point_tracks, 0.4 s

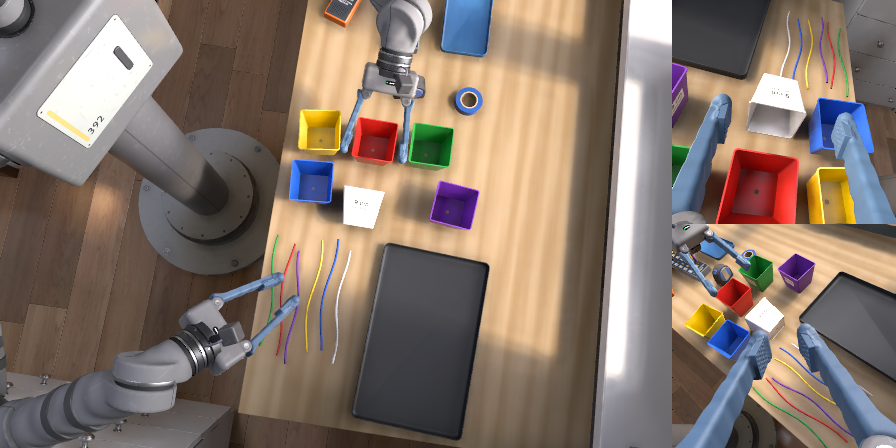R -88 111 875, 65 -38 66, 57 81 -10, 28. L 75 -147 1079, -19 87 45, -98 -17 -7, 102. Camera 1211, 0 -16 -99
0: (221.7, 329.6, 0.796)
1: (272.2, 279.5, 0.877)
2: (288.8, 304.0, 0.873)
10: (386.4, 89.5, 1.025)
11: (342.5, 143.2, 1.075)
12: (402.5, 154.5, 1.083)

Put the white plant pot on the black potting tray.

0: (249.1, 334.3, 0.878)
1: (278.5, 288.3, 0.974)
2: (293.5, 299.2, 0.970)
10: (374.6, 124.7, 1.038)
11: (336.5, 170.0, 1.120)
12: (395.0, 179.4, 1.117)
